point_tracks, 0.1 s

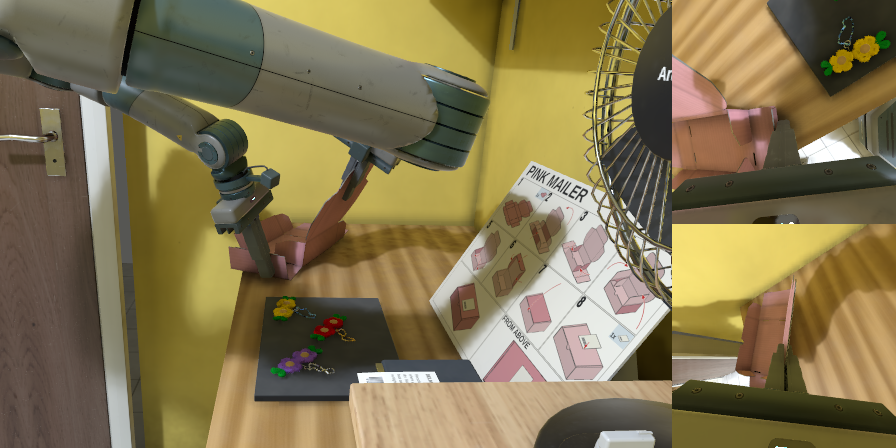R 20 -66 1093, -30 62 72, 79 59 -17, 2. L -133 88 1030, 24 86 44, -36 50 -79, 0. Base. Camera 416, 5 -95 -30
0: (365.1, 148.1, 1.006)
1: (340.5, 187.7, 1.095)
2: (348.9, 193.8, 1.091)
10: (245.9, 214.2, 0.976)
11: (263.1, 271.9, 1.022)
12: (267.9, 265.9, 1.037)
base: (0.000, 0.000, 0.000)

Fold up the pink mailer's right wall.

0: (364.4, 149.6, 1.005)
1: (340.1, 189.3, 1.094)
2: (347.9, 195.0, 1.090)
10: (249.2, 205.6, 0.982)
11: (266.1, 263.4, 1.027)
12: (270.8, 257.6, 1.043)
